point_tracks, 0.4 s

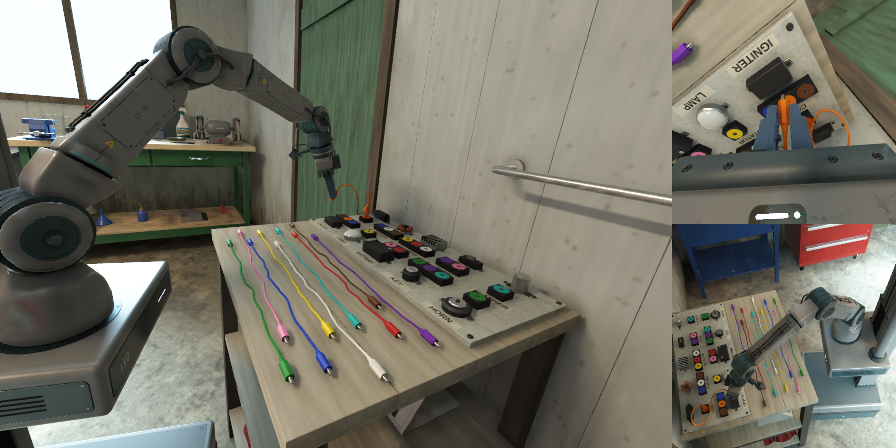R -10 -97 943, 22 87 43, 2 -44 90, 12. Base. Camera 318, 7 -95 -31
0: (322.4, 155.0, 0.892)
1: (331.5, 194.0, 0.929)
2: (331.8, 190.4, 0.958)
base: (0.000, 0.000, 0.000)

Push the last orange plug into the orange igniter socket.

0: (323.0, 160.7, 0.907)
1: (341.3, 194.8, 0.945)
2: (340.2, 193.0, 0.963)
